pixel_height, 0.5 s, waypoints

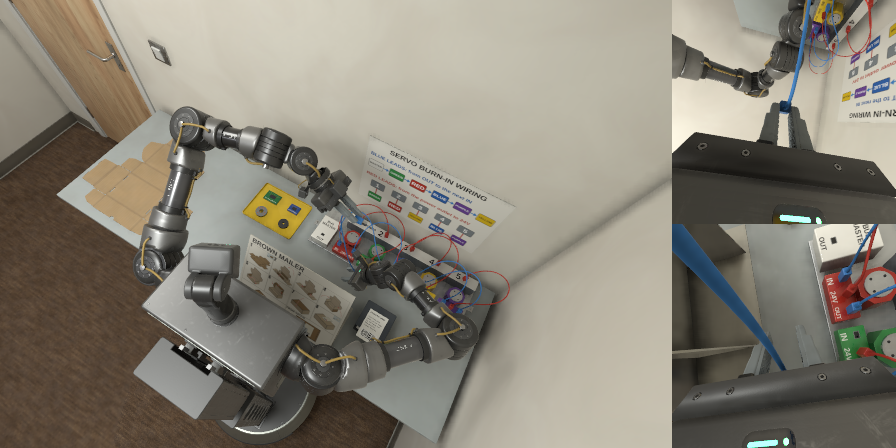R 125 1276 482, -49 82 30, 51 0 86, 34. L 107 854 492, 70 57 -42, 51 0 86, 14. Base. Camera 1404, 6 88 48, 100 -6 0

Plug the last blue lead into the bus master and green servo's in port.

R346274129500500499500 L354215549501501500486 B500500501
